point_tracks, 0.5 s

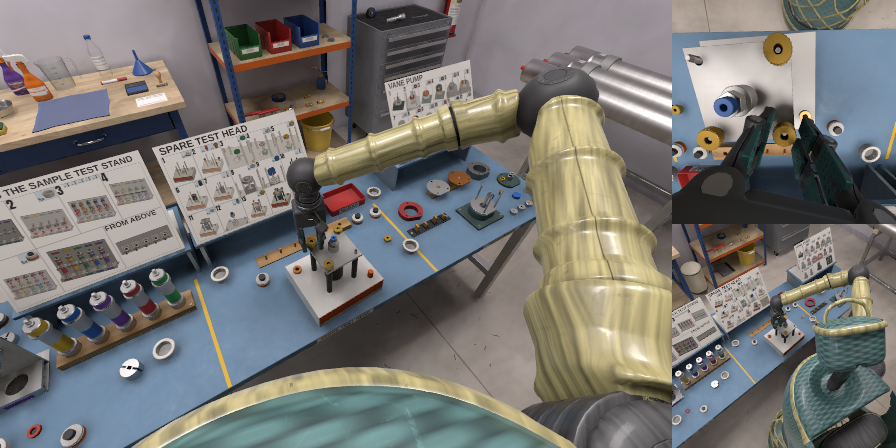R -69 47 882, 0 67 74, -98 16 -14, 34. Head -16 48. Camera 894, 0 -67 -74
0: (307.9, 209.8, 0.793)
1: (320.0, 237.9, 0.886)
2: (301.3, 241.1, 0.878)
head: (-0.284, 0.837)

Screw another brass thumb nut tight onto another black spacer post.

0: (307.9, 209.7, 0.793)
1: (316.4, 238.5, 0.884)
2: (305.0, 240.4, 0.880)
